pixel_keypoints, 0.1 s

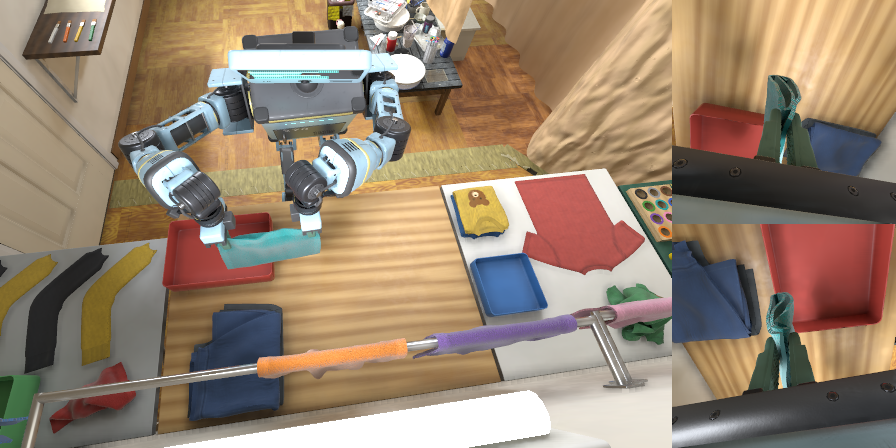R -290 47 842, 0 54 84, -16 -83 53, 12. L -68 18 864, -1 53 85, 17 84 -52, 8. Base. Camera 1835, 2 -43 -90

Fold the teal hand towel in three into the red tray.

R375488500390531502390519497 L472470500475513502474504498 B500498500
